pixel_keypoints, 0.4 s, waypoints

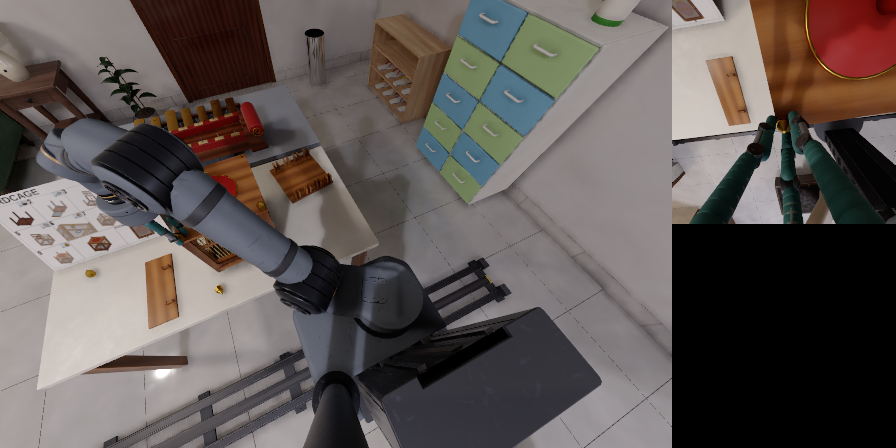R -444 33 658, -1 50 87, 52 -74 43, 23. Base. Camera 874, 0 -50 -87

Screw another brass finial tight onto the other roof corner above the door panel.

R312480501336530493347503508
